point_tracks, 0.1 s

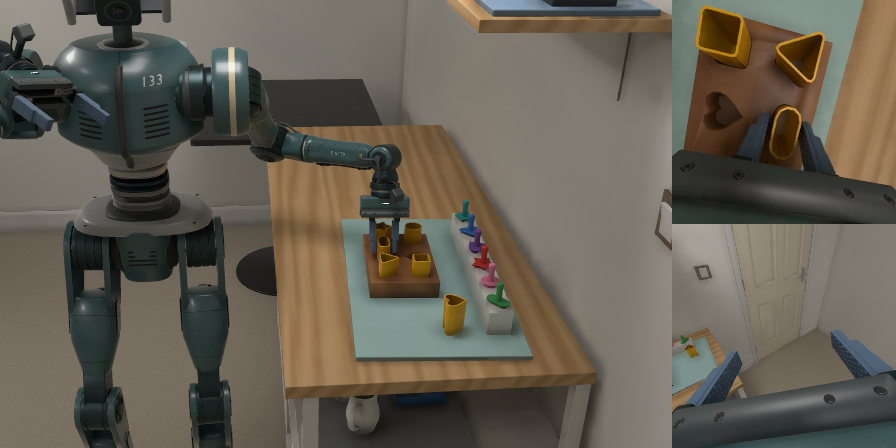R -410 -164 1303, 78 54 -32, -47 17 -86, 110. L 111 54 1932, -1 99 16, -100 0 -5, 38. Base. Camera 1797, 2 -89 -45
0: (23.5, 81.5, 1.341)
1: (103.4, 116.4, 1.359)
2: (41.4, 121.1, 1.246)
10: (383.6, 195.0, 1.912)
11: (370.5, 246.3, 1.930)
12: (395.1, 246.2, 1.933)
base: (0.000, 0.000, 0.000)

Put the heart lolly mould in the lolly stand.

0: (23.5, 81.5, 1.341)
1: (103.4, 116.4, 1.359)
2: (41.3, 121.1, 1.246)
10: (383.7, 193.5, 1.910)
11: (370.5, 244.8, 1.928)
12: (395.2, 244.7, 1.931)
